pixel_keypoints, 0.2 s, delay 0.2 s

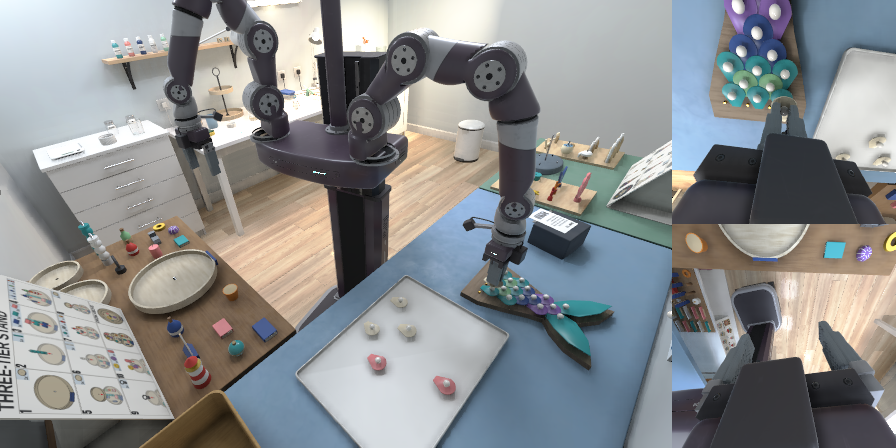R -402 -173 964, 8 81 58, -83 -27 49, 94. L 408 136 808, 8 82 57, -76 41 -50, 12. Base. Camera 1489, -8 -81 -58

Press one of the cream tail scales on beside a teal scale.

R355357500 L673497568661553568664548560 B500500500
